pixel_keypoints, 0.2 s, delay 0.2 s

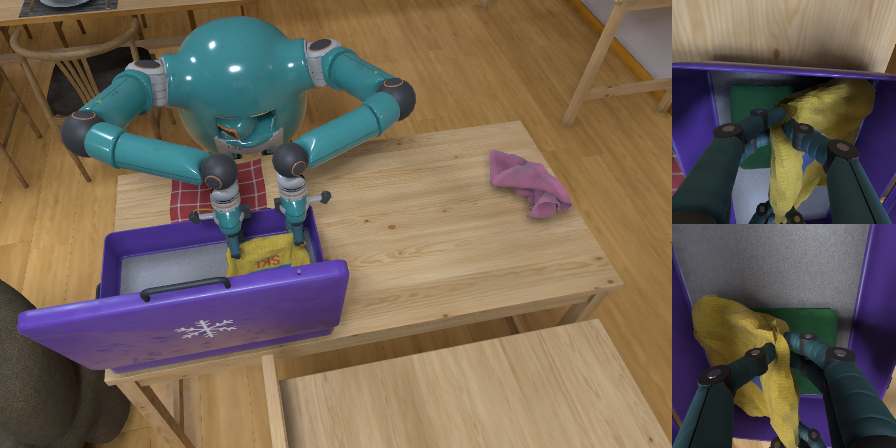R -229 58 1194, 0 69 72, -21 -71 68, 2, tips 0 -14 144, 12 6 147, -12 6 146. L -91 36 1214, 0 70 71, 22 69 -69, 0, tips 0 5 144, 12 -6 148, -12 -15 143. Base. Camera 1097, 1 -61 -79

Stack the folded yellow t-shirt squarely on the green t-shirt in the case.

R393482523401536529401528524t500530483i500476486m500477487 L456466521460522526459512525t500472481i500530483m500511496 B500500500
